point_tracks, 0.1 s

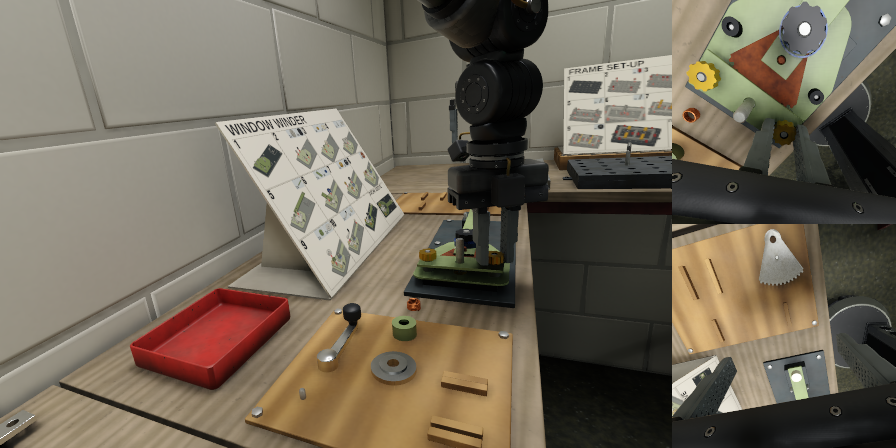R 325 -194 830, 11 95 29, 90 3 -43, 110. L 215 40 510, 11 95 29, 99 -11 -2, 22. Base. Camera 1126, -11 -95 -29
0: (482.8, 77.1, 0.795)
1: (451.9, 137.1, 0.858)
2: (515.1, 132.9, 0.802)
10: (495.1, 164.4, 0.475)
11: (509.2, 250.9, 0.510)
12: (477.9, 254.2, 0.511)
base: (0.000, 0.000, 0.000)

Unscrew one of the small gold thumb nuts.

0: (482.7, 77.1, 0.795)
1: (451.8, 137.1, 0.858)
2: (515.1, 132.9, 0.802)
10: (495.0, 164.5, 0.476)
11: (514.6, 250.4, 0.510)
12: (472.3, 254.9, 0.511)
